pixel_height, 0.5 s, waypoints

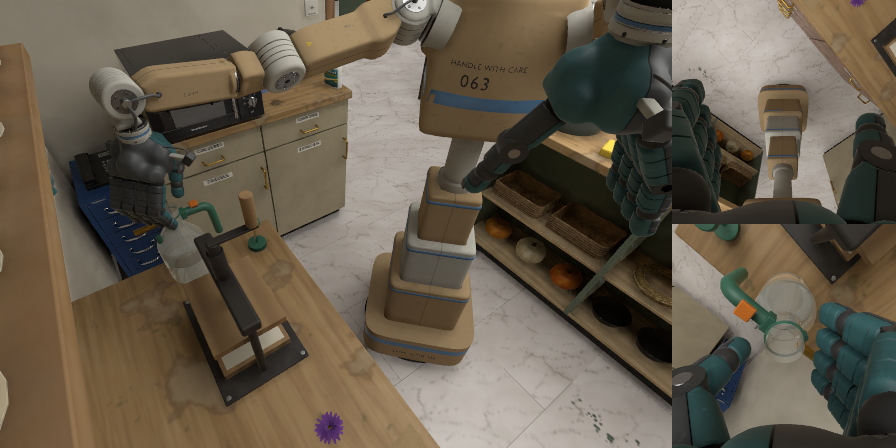R -392 553 609, -3 100 2, -22 1 -97, 72, tips 0 -52 181, 43 47 184, 14 47 184, -14 47 184, -43 47 184. L 283 287 353, 1 100 1, -98 0 19, 156, tips 0 97 180, 43 -93 183, 14 -93 183, -14 -93 183, -43 -93 183. Camera 797, 1 71 70, 100 -1 0

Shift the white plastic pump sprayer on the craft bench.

R165205235500500500498t500502500i500500500m500500500r500500500l500500500 L554185510
